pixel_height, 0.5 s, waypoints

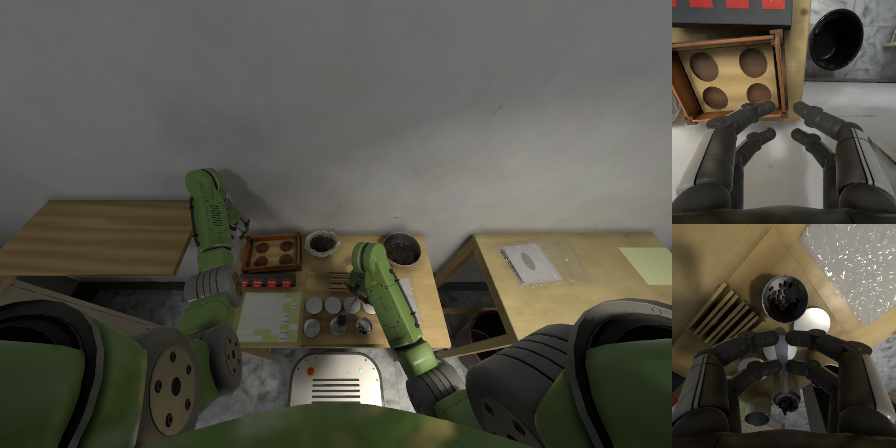R 89 769 248, 1 100 -3, 77 -3 -64, 6, tips 18 -12 131, 18 9 130, -18 9 130, -18 -11 131. L -365 699 449, 0 100 0, -100 0 1, 19, tips 18 17 146, 18 -17 146, -18 -17 147, -18 17 146. Base. Head 0 55. Camera 848, 0 82 57, 100 0 0

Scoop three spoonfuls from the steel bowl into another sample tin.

R359292123545501465498t500501499i500500500m500500499r500502499 L236232149500500500501t500500500i500500500m500500500r500500500
